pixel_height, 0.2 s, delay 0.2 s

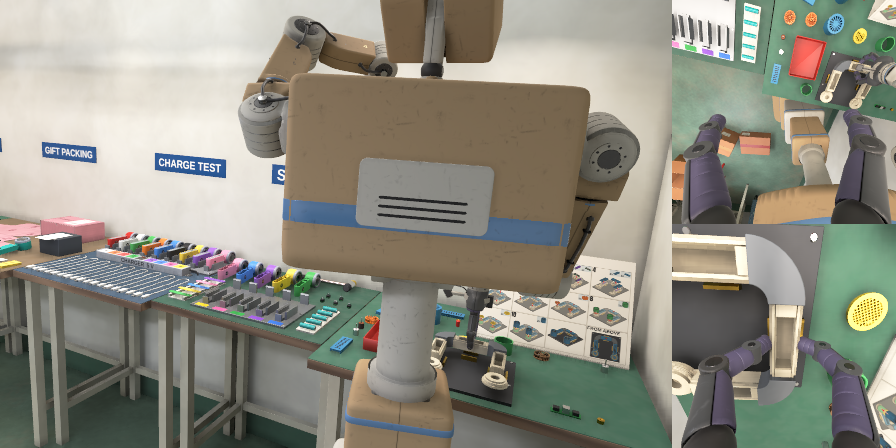R 394 503 1136, 0 100 0, 40 0 92, 25, tips 0 -21 145, 0 21 146. L 93 100 1181, 0 100 0, 99 0 -15, 126, tips 0 75 146, 0 -74 147. Base. Camera 558, 1 18 98, 100 -7 0

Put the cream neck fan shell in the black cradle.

R471341053500500500485t500535480i500451467 L368180457500500500500 B500500500
